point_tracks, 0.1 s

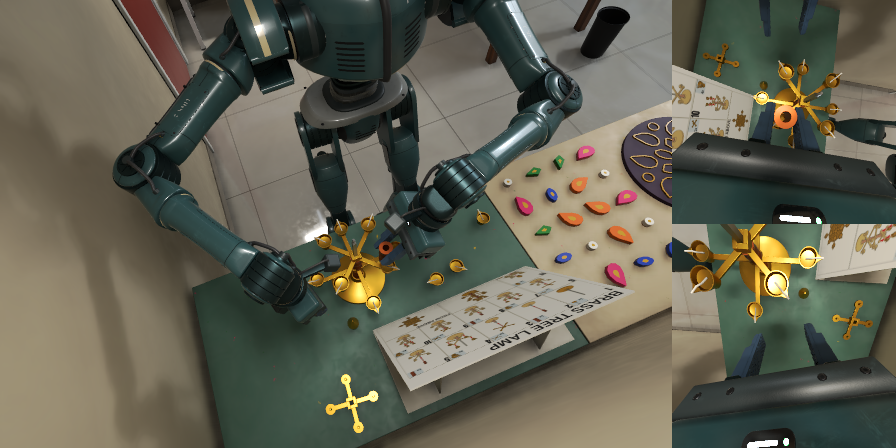R -49 145 717, 24 32 92, 61 69 -40, 56. L 93 53 690, -44 54 72, -30 -84 45, 25. Base. Camera 913, -9 -44 -89
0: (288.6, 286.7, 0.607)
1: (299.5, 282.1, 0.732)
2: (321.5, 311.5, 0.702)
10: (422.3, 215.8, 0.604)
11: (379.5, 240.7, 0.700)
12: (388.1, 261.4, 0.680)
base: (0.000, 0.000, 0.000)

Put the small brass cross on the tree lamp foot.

0: (287.2, 294.9, 0.608)
1: (303.5, 288.4, 0.733)
2: (320.0, 321.7, 0.700)
10: (398.7, 195.0, 0.600)
11: (361.9, 231.1, 0.688)
12: (366.8, 240.5, 0.679)
